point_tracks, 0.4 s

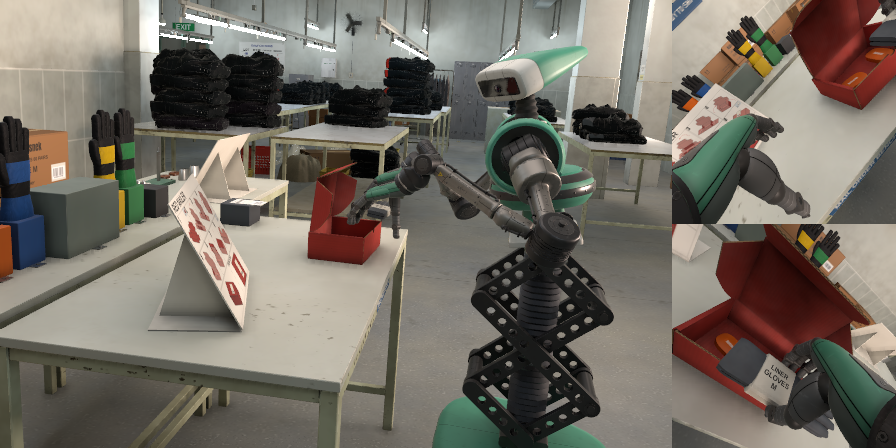R 139 -50 2076, -18 95 24, -96 -22 17, 54, tips 16 11 124, 20 80 125, 4 79 125, -13 79 121, -27 82 109. L 100 6 1700, -20 94 29, 84 32 -44, 96, tips 15 12 123, 21 -106 124, 4 -106 125, -13 -107 122, -28 -104 102. Base. Camera 1305, 5 -98 -21
0: (387.8, 168.7, 2.047)
1: (391.7, 209.4, 2.070)
2: (368.4, 204.1, 2.082)
3: (0.016, 0.011, 0.124)
4: (0.020, 0.080, 0.125)
5: (0.004, 0.079, 0.125)
6: (-0.013, 0.079, 0.121)
7: (-0.027, 0.082, 0.109)
10: (385.1, 180.2, 1.665)
11: (394.8, 233.0, 1.675)
12: (355.0, 218.3, 1.726)
13: (0.015, 0.012, 0.123)
14: (0.021, -0.106, 0.124)
15: (0.004, -0.106, 0.125)
16: (-0.013, -0.107, 0.122)
17: (-0.028, -0.104, 0.102)
base: (0.000, 0.000, 0.000)

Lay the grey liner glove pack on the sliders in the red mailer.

0: (379.1, 175.0, 1.996)
1: (381.5, 216.0, 2.019)
2: (362.4, 212.0, 2.029)
3: (0.015, 0.029, 0.122)
4: (0.020, 0.071, 0.124)
5: (0.005, 0.071, 0.123)
6: (-0.012, 0.077, 0.121)
7: (-0.027, 0.081, 0.109)
